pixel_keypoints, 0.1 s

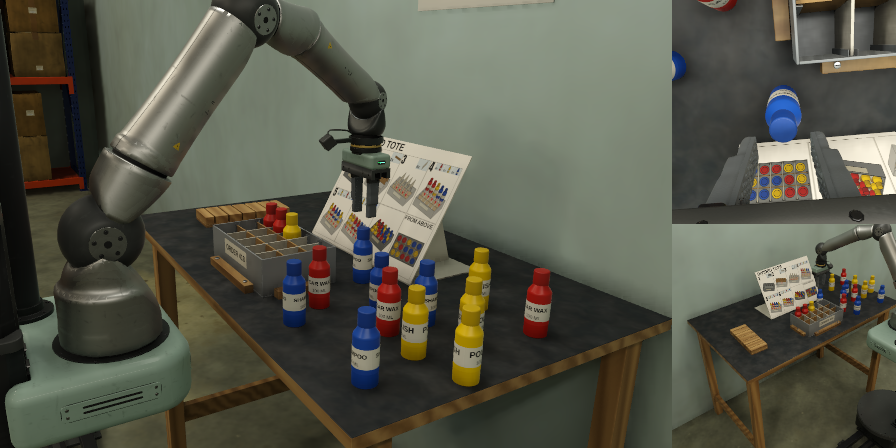R 58 -32 1243, -2 96 28, -52 -25 82, 42. Base. Camera 482, 1 -96 -28

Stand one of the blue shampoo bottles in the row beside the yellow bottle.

R529400503535490503519479503 B500500500
